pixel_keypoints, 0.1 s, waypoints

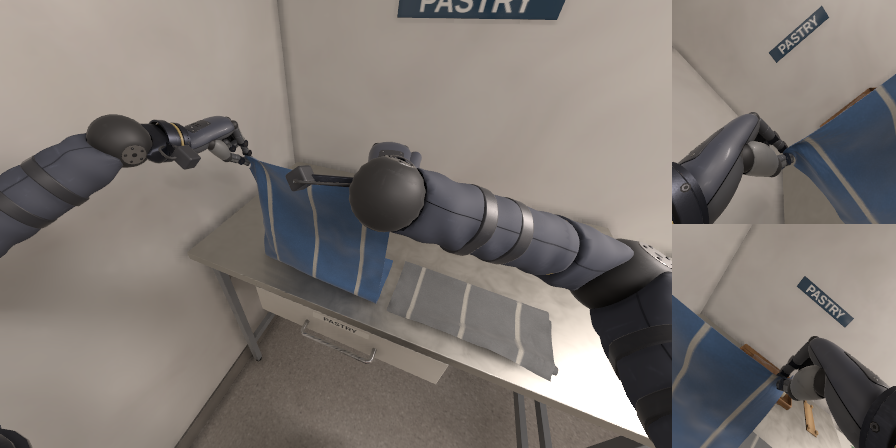R 79 -67 471, 12 32 94, 20 -94 29, 0, tips 11 41 125, 17 51 126, 6 45 62, -10 43 56, -22 41 51. L -194 -142 563, 29 33 90, -44 88 -18, 0, tips 16 -43 124, 17 -51 126, 6 -45 63, -10 -43 56, -22 -42 51. Base. Head 11 40. Camera 1449, 0 -77 -64

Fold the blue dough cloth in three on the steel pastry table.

R543372427540445445541430445t508532484i506468483m500499501r500499501l501499501 L357332443400402453405385455t503471485i507530484m500500501r500500500l500500500 B501500500 E500500
